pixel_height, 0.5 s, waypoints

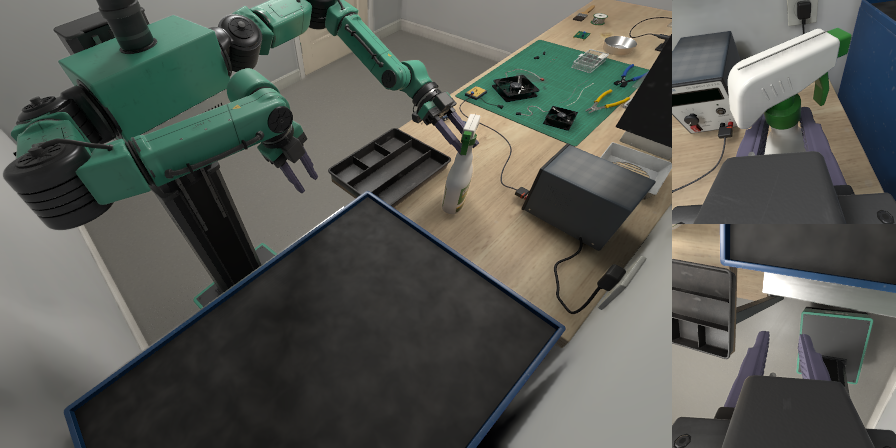R -107 510 552, 21 96 15, -69 26 -67, 30. L 267 556 688, 53 44 -72, -80 0 -60, 31. Camera 752, -7 76 64, 100 9 0

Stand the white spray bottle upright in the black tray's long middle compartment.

R305180242 L467142204500500501469
